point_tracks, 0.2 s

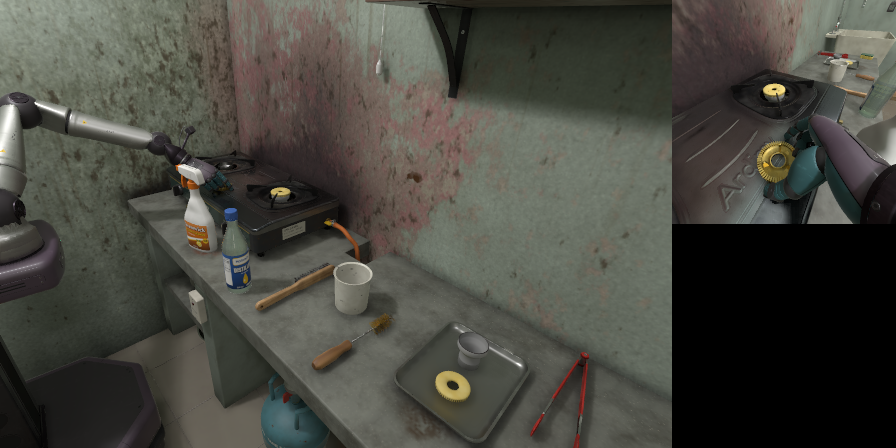R -405 -137 1294, 31 50 81, 83 27 -49, 53, tips 15 0 125, 15 92 126, 6 44 74, -10 40 66, -22 39 60. Base. Camera 636, 3 -88 -47
0: (199.9, 162.8, 1.198)
1: (213.8, 182.0, 1.312)
2: (227.6, 186.5, 1.277)
3: (0.015, 0.000, 0.125)
4: (0.015, 0.092, 0.126)
5: (0.006, 0.044, 0.074)
6: (-0.010, 0.040, 0.066)
7: (-0.022, 0.039, 0.060)
base: (0.000, 0.000, 0.000)

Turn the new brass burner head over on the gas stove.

0: (200.4, 163.3, 1.201)
1: (214.2, 182.5, 1.315)
2: (228.0, 186.9, 1.280)
4: (0.015, 0.093, 0.126)
5: (0.006, 0.044, 0.075)
7: (-0.021, 0.039, 0.060)
